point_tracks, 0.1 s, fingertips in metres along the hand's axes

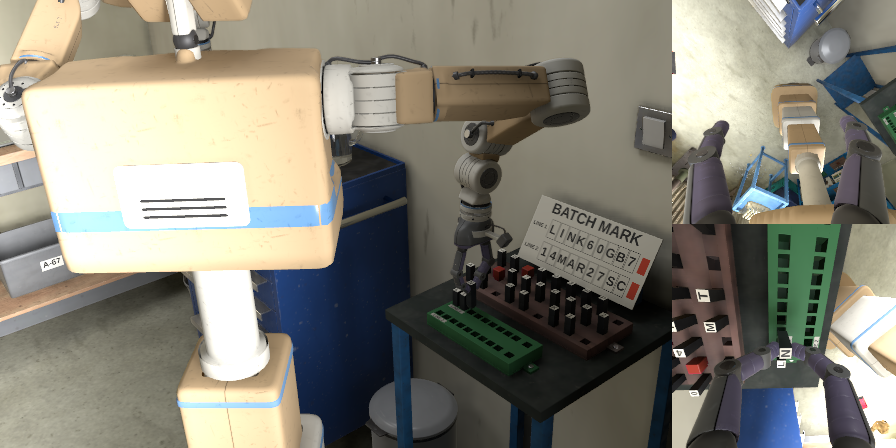R 270 120 1457, 3 91 40, -82 25 -51, 7, tips 0 -11 145, 0 12 146. L -271 -210 1555, 7 90 44, 99 -3 -11, 126, tips 0 75 146, 0 -74 147. Base. Camera 859, -8 -90 -44
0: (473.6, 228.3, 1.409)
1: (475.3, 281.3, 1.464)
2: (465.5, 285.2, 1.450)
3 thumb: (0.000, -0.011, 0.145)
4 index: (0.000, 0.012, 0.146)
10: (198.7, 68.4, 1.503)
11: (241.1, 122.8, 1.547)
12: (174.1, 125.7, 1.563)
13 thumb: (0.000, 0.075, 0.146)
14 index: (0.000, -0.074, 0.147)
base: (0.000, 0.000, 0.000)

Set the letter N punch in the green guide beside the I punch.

0: (473.7, 229.2, 1.410)
1: (474.2, 282.5, 1.464)
2: (466.9, 285.5, 1.454)
3 thumb: (0.000, 0.019, 0.126)
4 index: (0.000, -0.032, 0.113)
10: (198.7, 68.4, 1.503)
11: (241.1, 122.8, 1.547)
12: (174.2, 125.7, 1.564)
